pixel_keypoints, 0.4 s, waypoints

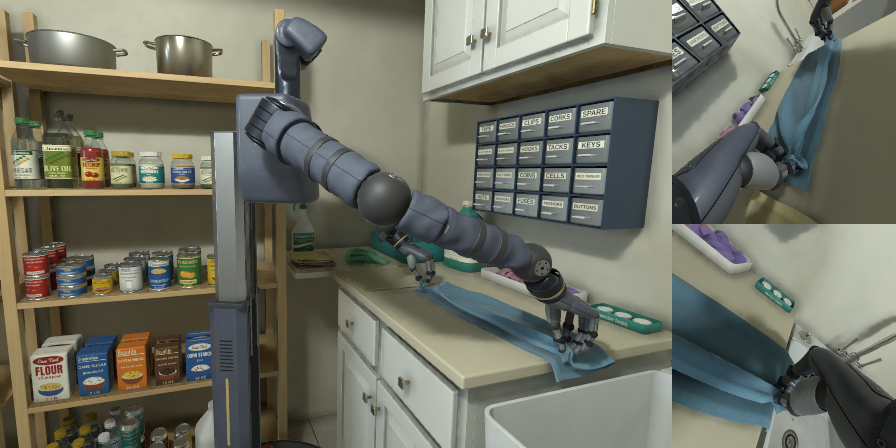R 477 250 800, 7 98 16, 96 -11 26, 0, tips 13 38 125, 21 52 126, 3 52 126, -13 47 122, -27 49 110. L 281 187 1238, 15 99 6, -88 11 47, 0, tips 21 -45 123, 19 -60 127, 4 -49 124, -13 -47 122, -27 -49 109. Base. Camera 1286, 1 -99 -13

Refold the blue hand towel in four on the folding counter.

R727596499t502501497i501506499m501510499r500515500l498514500 L580532501582586501589586501t496507499i502500497m500487501r500485500l498486501 B500500500
